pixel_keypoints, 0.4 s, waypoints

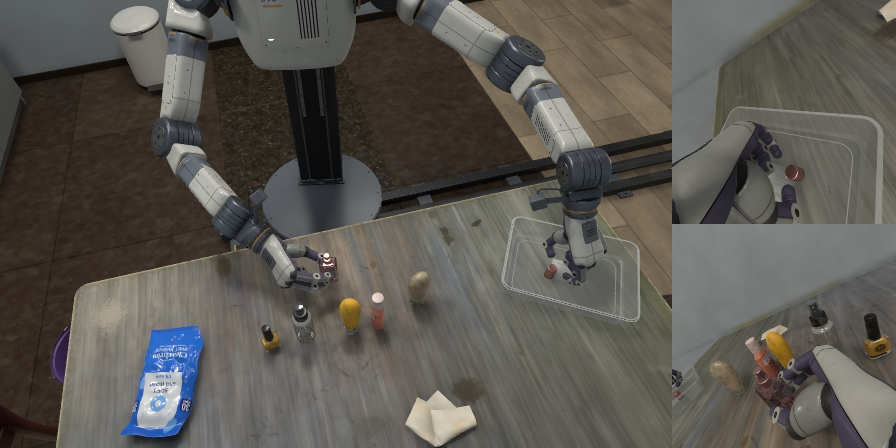R -17 95 961, 93 18 32, 6 79 -60, 15, tips 14 29 124, 23 60 125, 5 59 126, -10 43 56, -22 42 51. L 454 88 967, -9 49 86, -39 -82 42, 22, tips 16 -21 107, 17 -73 108, 6 -43 74, -10 -40 66, -22 -39 59. Base. Camera 888, -6 -60 -80

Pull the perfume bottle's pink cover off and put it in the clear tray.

R436564521491570515492582524t502529489i498487495m500486493r500500500l501499500 L770476414728513423739537424t500500500i499500500m500500499l500500500 B500500500
